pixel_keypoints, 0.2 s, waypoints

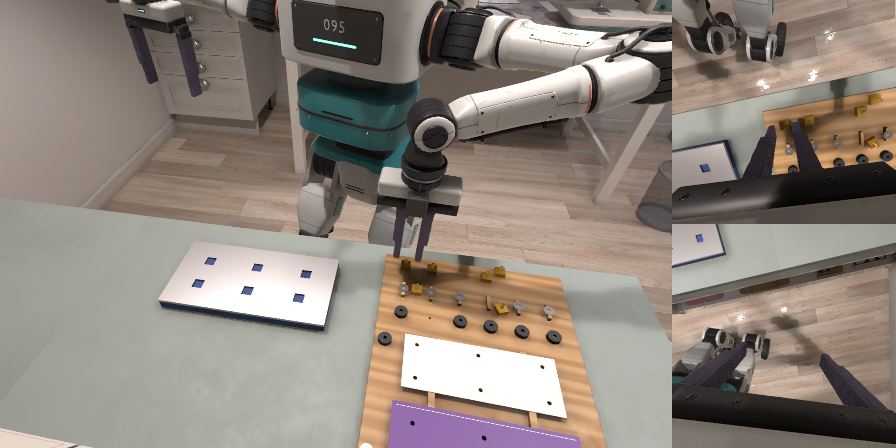R -364 -314 879, 0 74 67, -86 -34 38, 128. L 135 51 734, 0 74 67, 97 16 -17, 28. Base. Camera 587, 0 -74 -67

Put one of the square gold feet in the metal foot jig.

L578473513583548512557543511 B500500500
